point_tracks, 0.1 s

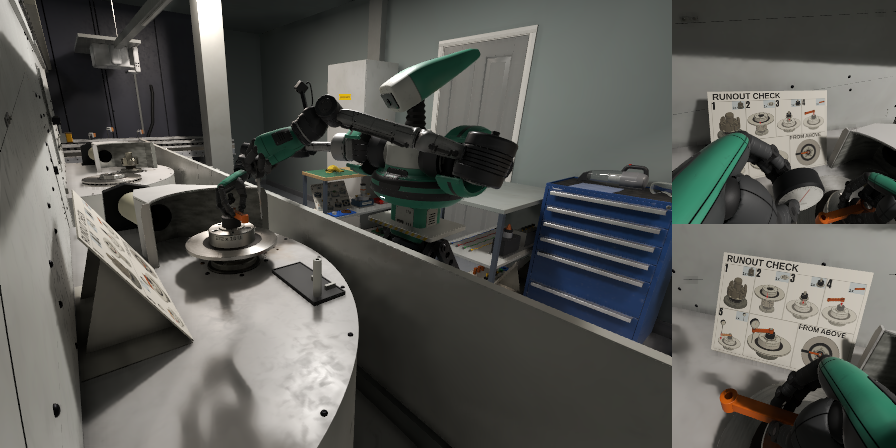R -290 -33 1010, 27 95 -15, -82 15 -55, 9, tips 16 35 124, 24 59 125, 6 59 125, -10 43 56, -22 42 51. L -185 -139 839, -43 50 75, 80 -17 58, 15, tips 15 -33 123, 23 -62 125, 6 -63 124, -10 -42 56, -22 -42 51. Base. Camera 1415, 2 -95 -31
0: (225.9, 173.3, 1.028)
1: (239.9, 211.1, 1.018)
2: (230.2, 212.3, 1.002)
3: (0.016, 0.035, 0.124)
4: (0.024, 0.059, 0.125)
5: (0.006, 0.059, 0.125)
6: (-0.010, 0.043, 0.056)
7: (-0.022, 0.042, 0.051)
10: (273.4, 130.8, 0.749)
11: (265.3, 165.1, 0.850)
12: (251.8, 166.2, 0.829)
13: (0.015, -0.033, 0.123)
14: (0.023, -0.062, 0.125)
15: (0.006, -0.063, 0.124)
16: (-0.010, -0.042, 0.056)
17: (-0.022, -0.042, 0.051)
base: (0.000, 0.000, 0.000)

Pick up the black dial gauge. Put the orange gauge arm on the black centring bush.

0: (226.2, 175.6, 1.032)
1: (238.8, 213.2, 1.018)
2: (232.0, 214.1, 1.007)
3: (0.018, 0.054, 0.117)
4: (0.021, 0.048, 0.121)
5: (0.006, 0.050, 0.121)
10: (273.6, 130.5, 0.749)
11: (262.6, 165.0, 0.845)
12: (254.8, 165.7, 0.834)
13: (0.019, -0.060, 0.111)
14: (0.021, -0.048, 0.119)
15: (0.005, -0.050, 0.118)
16: (-0.011, -0.041, 0.057)
